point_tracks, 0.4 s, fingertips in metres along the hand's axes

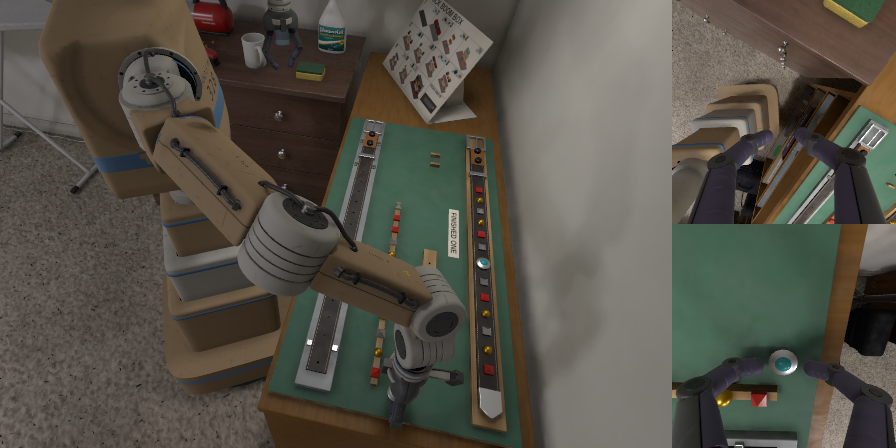R 109 314 712, -5 65 76, -20 74 -64, 41, tips 0 -29 131, 0 28 131. L -151 -457 1098, -5 65 76, 95 -21 24, 25, tips 0 21 146, 0 -20 147. Base. Camera 757, 4 -65 -76
0: (406.6, 369.2, 0.621)
1: (396.0, 376.5, 0.732)
2: (392.5, 410.1, 0.692)
3 thumb: (0.000, -0.029, 0.131)
4 index: (0.000, 0.028, 0.131)
10: (279.3, 17.9, 1.006)
11: (289.8, 61.4, 1.103)
12: (274.2, 63.2, 1.092)
13 thumb: (0.000, 0.021, 0.146)
14 index: (0.000, -0.020, 0.147)
base: (0.000, 0.000, 0.000)

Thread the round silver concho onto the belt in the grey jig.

0: (405.4, 371.2, 0.628)
1: (395.2, 378.1, 0.739)
2: (391.7, 411.4, 0.699)
3 thumb: (0.000, -0.029, 0.130)
4 index: (0.000, 0.028, 0.130)
10: (279.3, 17.9, 1.006)
11: (289.7, 61.4, 1.103)
12: (274.3, 63.2, 1.092)
